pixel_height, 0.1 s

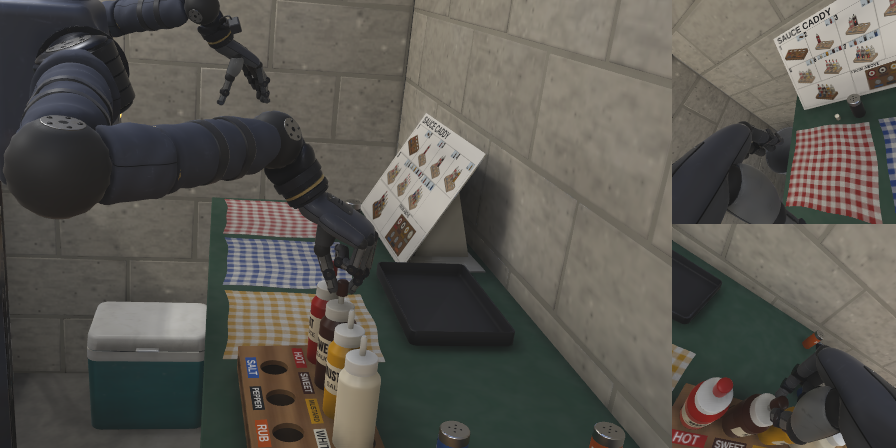R 45 410 934, 0 100 0, 100 0 -4, 1, tips 14 35 124, 17 59 125, 7 44 66, -10 40 59, -21 40 54. L -182 303 1679, 0 100 0, -77 0 -64, 96, tips 15 12 123, 21 -106 124, 4 -106 125, -13 -107 122, -28 -104 102. Base. Camera 605, 3 33 94, 100 -9 0

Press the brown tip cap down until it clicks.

R342280200500500500499t506528488i503474487m500500498r500501498l500501499 L243098302 B500500500
